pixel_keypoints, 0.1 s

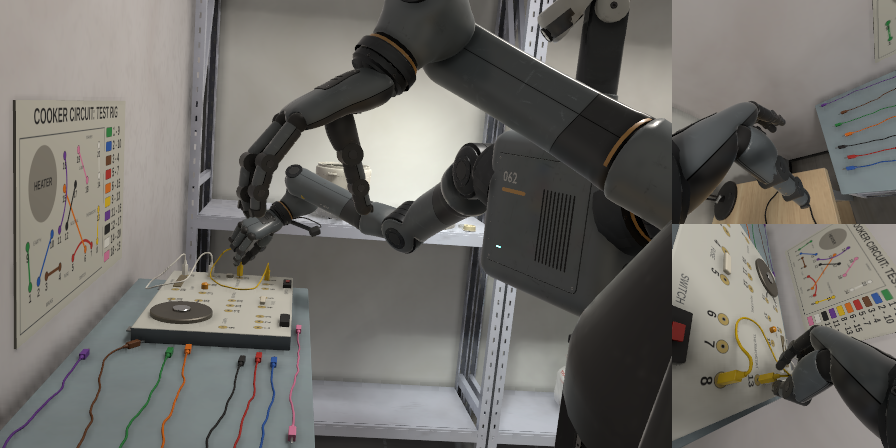R -234 86 1675, -55 79 27, -55 -9 -83, 6, tips 17 30 123, 25 62 125, 6 44 75, -13 40 67. L -27 -22 671, -8 98 17, 93 1 37, 96, tips 17 13 122, 29 -106 123, 6 -107 125, -18 -107 121. Base. Camera 468, 8 -98 -17

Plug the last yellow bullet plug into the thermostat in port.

R430496501409554502400553499t500500500i500501500m500499500r500500500 L480280500 B500500500
